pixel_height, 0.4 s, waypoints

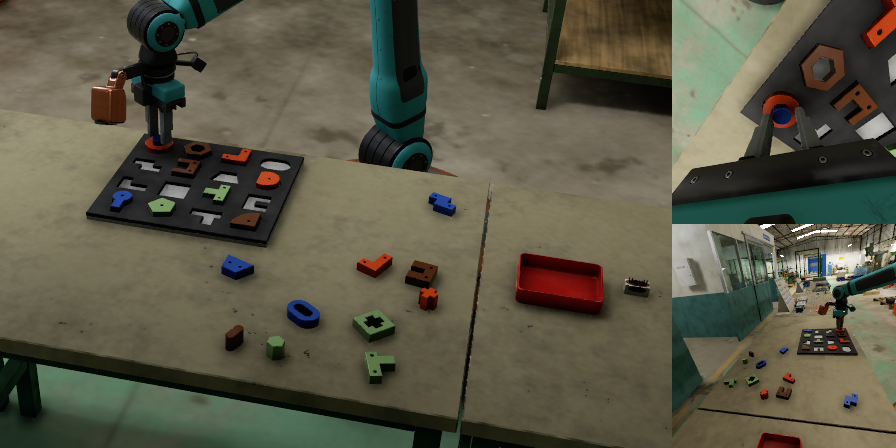R -283 993 1800, 0 100 0, 70 0 -71, 31. Camera 1040, 3 55 84, 100 -6 0

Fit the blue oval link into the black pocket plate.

R195164067500554500521
